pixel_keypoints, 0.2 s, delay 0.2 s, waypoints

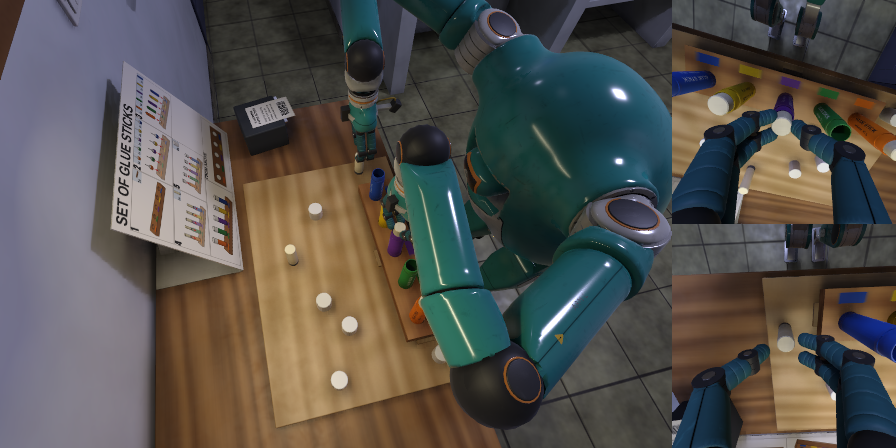R 58 -181 883, 2 50 87, 24 84 -49, 31, tips 0 -24 145, 12 23 146, -12 24 147. L 126 7 724, 2 46 89, 43 80 -42, 13, tips 0 15 145, 12 -15 147, -12 -14 146. Base. Camera 780, -1 -49 -87

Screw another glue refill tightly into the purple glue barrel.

R525328500520372502526399498t500499500i500500500m500500500 L573456503568517500558492505t500505500i500495500m500495500 B500499500
